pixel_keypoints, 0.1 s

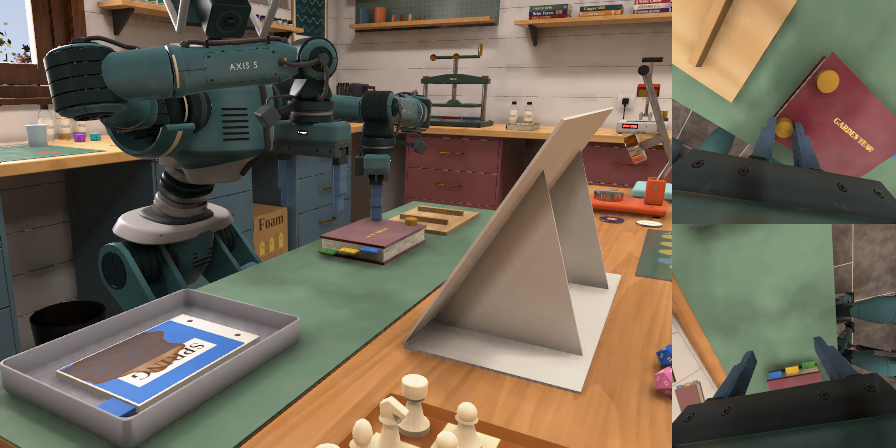R -37 -34 858, -1 97 24, -86 -13 50, 80. L 81 -22 1127, 0 97 23, -11 23 -97, 23. Base. Camera 291, 1 -97 -23

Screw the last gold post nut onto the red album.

R475347500 L540393500539486503540480497 B500500500
